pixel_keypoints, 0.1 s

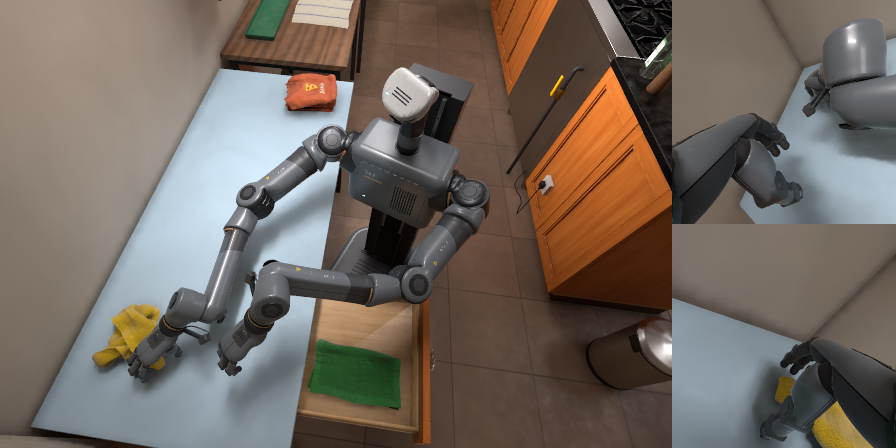R -474 379 949, -20 65 73, -72 41 -56, 78, tips 16 -1 124, 28 93 125, 6 94 125, -17 94 121. L -227 304 858, -2 55 84, 76 -54 37, 51, tips 17 -13 124, 27 -81 125, 6 -81 125, -16 -81 121. Base. Camera 1841, 2 -54 -84

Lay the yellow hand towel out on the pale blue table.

R318682503341693500308724505t501502500i500497500m500497500r500497500 L396663500420668502393700499i500500500m500500500r500500500
